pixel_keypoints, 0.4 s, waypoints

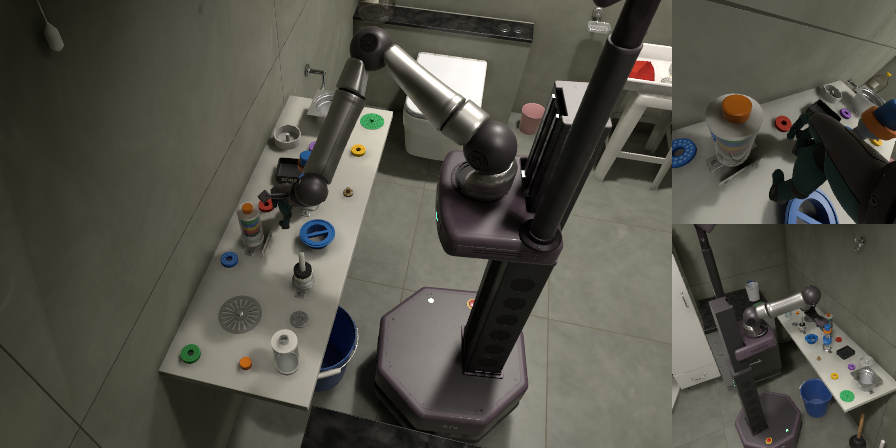R -156 -20 1537, -23 68 70, -34 -73 60, 33, tips 15 14 110, 15 80 110, 6 44 74, -10 40 66, -21 39 59. Base. Camera 2070, 0 -63 -77

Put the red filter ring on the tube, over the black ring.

R437411548427467546428443550t499499500i500499499m500500500r500499500l500500500 B500500500
